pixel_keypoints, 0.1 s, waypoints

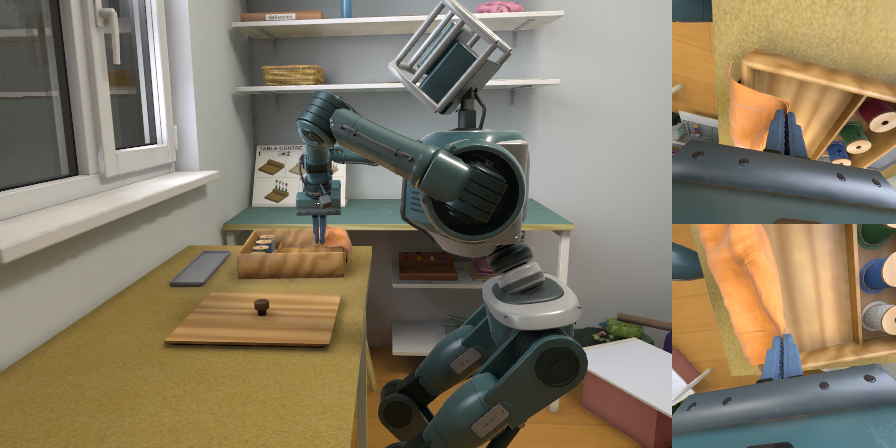R -39 -6 1602, 2 100 0, -100 2 0, 3. L -42 37 1416, 2 92 40, -100 2 1, 3. Base. Camera 410, -2 -98 -20

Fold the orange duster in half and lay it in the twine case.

R468448503474507503463508503 L460469503458534503468533503 B500500500
